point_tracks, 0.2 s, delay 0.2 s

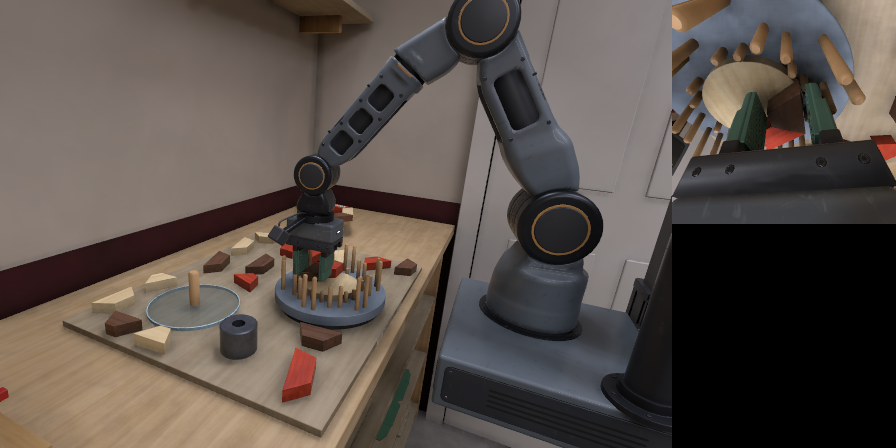R -45 88 732, -6 96 29, -91 -17 38, 41. Base. Camera 373, 7 -96 -29
0: (315.0, 208.8, 0.697)
1: (326.4, 272.0, 0.721)
2: (298.3, 265.1, 0.744)
base: (0.000, 0.000, 0.000)

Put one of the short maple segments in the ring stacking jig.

0: (315.4, 202.3, 0.694)
1: (328.4, 266.3, 0.716)
2: (297.2, 258.9, 0.741)
